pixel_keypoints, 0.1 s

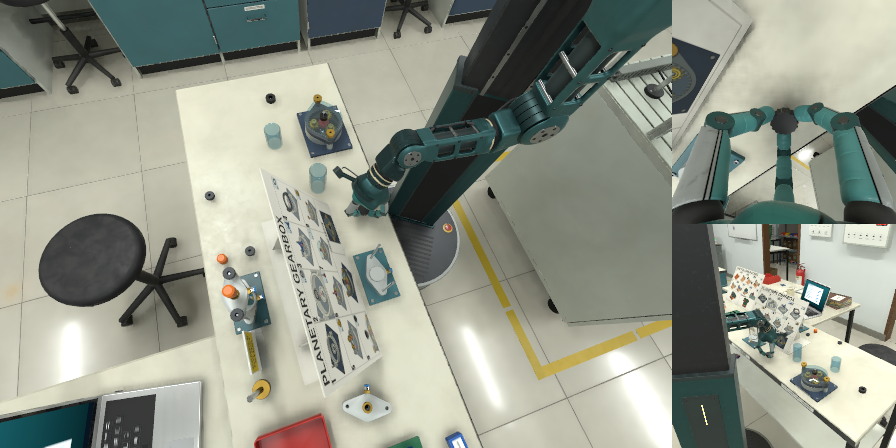R 78 -41 842, -6 37 93, 85 -47 24, 27, tips 0 -22 151, 19 11 151, -18 11 151. Base. Camera 787, 6 -37 -93

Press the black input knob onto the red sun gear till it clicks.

R534445494522479497532472493t500529483i463479471m536479471 B500500500
